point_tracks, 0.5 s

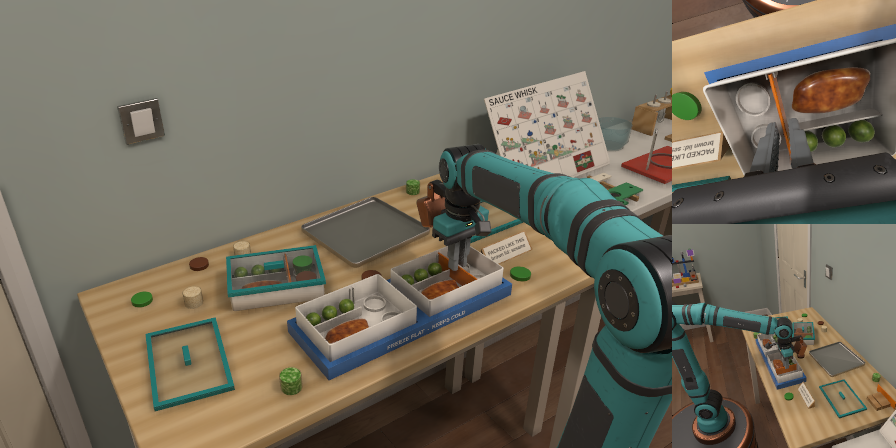R 259 81 1298, 4 85 52, -85 30 -43, 14. Base. Camera 812, -4 -86 -51
0: (460.5, 212.5, 1.236)
1: (462.7, 258.6, 1.305)
2: (450.6, 263.8, 1.291)
base: (0.000, 0.000, 0.000)

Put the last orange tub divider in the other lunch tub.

0: (459.2, 176.5, 1.322)
1: (462.0, 220.4, 1.395)
2: (453.2, 228.4, 1.367)
